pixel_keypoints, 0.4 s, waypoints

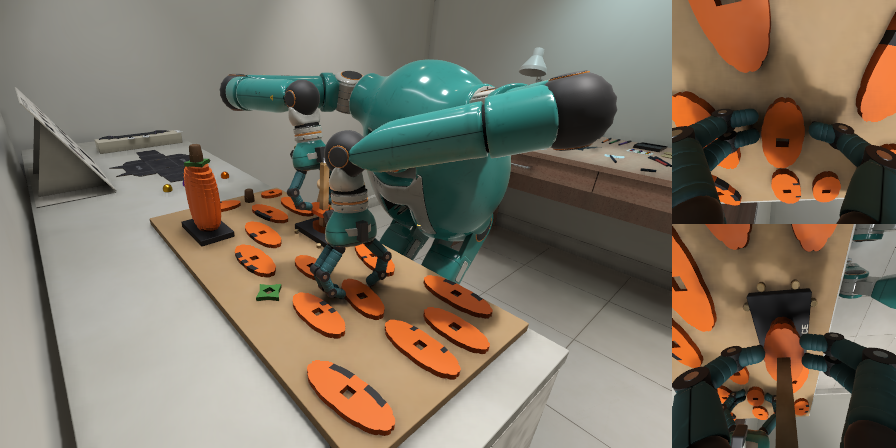R -37 -37 825, 14 96 25, 79 -26 56, 35, tips 0 -28 130, 12 23 130, -12 25 131. L 33 115 643, 6 95 29, 88 -19 43, 49, tips 0 34 130, 12 -33 132, -12 -33 132. Base. Camera 1206, 1 -90 -44

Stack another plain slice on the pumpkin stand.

R474414518476495522490489512t500512494i500492497m500489496 L514499500t500500500i500500500m500500500 B500500500
